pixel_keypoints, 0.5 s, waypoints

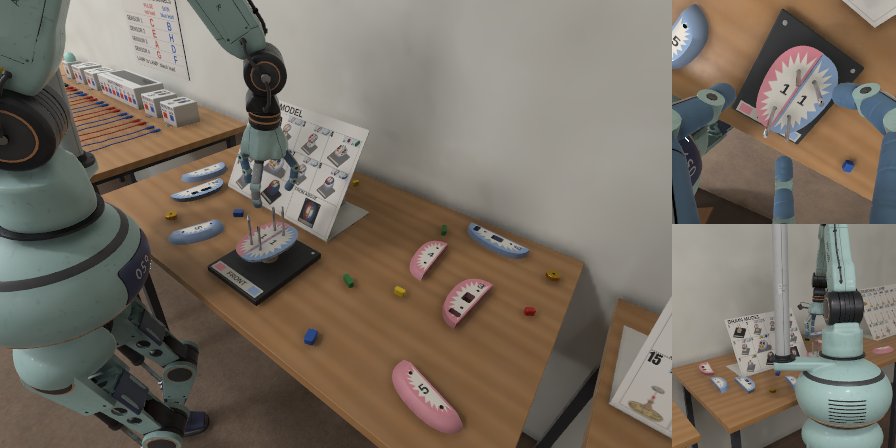R -154 -79 796, -12 76 64, 79 47 -40, 87, tips 0 -52 147, 45 26 146, -45 26 146. Base. Camera 598, 4 -81 -58

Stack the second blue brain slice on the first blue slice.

R380347684374402666399427661t500500499i500500500m500500500 B500500500
